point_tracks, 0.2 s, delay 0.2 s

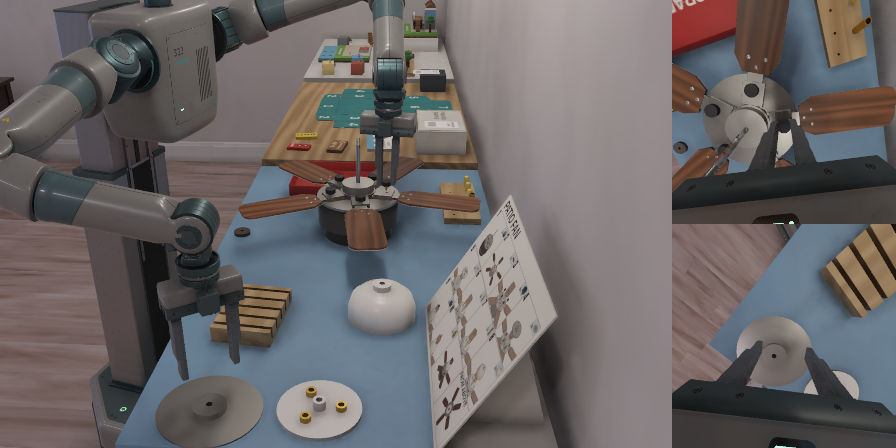R -215 235 1144, 1 90 44, 88 -22 43, 79. L 126 -112 1668, 1 90 43, 97 10 -23, 23. Base. Camera 771, -1 -90 -43
0: (201.5, 301.7, 1.092)
1: (179.9, 370.7, 1.123)
2: (235.7, 352.9, 1.165)
10: (386.9, 131.3, 1.617)
11: (394.2, 178.6, 1.663)
12: (377.2, 177.1, 1.673)
base: (0.000, 0.000, 0.000)

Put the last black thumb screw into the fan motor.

0: (200.6, 300.8, 1.082)
1: (178.5, 369.3, 1.116)
2: (235.9, 353.4, 1.153)
10: (386.6, 137.6, 1.624)
11: (389.4, 184.1, 1.673)
12: (381.5, 183.3, 1.678)
